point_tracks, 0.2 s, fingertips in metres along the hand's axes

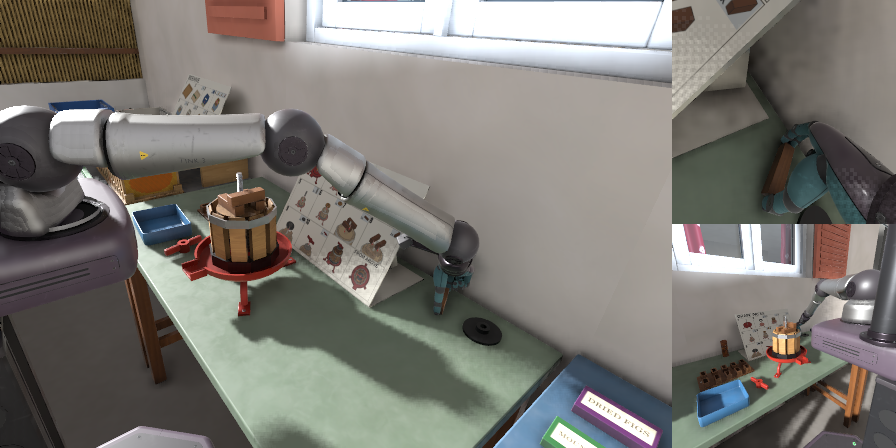R 244 168 902, -4 89 45, 40 -40 82, 79, tips 15 -1 124, 24 95 125, 6 92 125, -10 41 66, -21 39 59. Base. Camera 569, 5 -89 -46
0: (449.3, 251.3, 0.847)
1: (436.1, 308.1, 0.861)
2: (443.8, 284.2, 0.943)
3 thumb: (0.015, -0.001, 0.124)
4 index: (0.024, 0.095, 0.125)
5 middle: (0.006, 0.092, 0.125)
6 ring: (-0.010, 0.041, 0.066)
7 little: (-0.021, 0.039, 0.059)
base: (0.000, 0.000, 0.000)

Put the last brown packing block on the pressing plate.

0: (449.2, 251.3, 0.848)
1: (436.8, 305.8, 0.869)
2: (443.1, 286.2, 0.936)
3 thumb: (0.015, 0.013, 0.125)
4 index: (0.024, 0.090, 0.126)
5 middle: (0.006, 0.085, 0.125)
6 ring: (-0.010, 0.041, 0.063)
7 little: (-0.021, 0.039, 0.057)
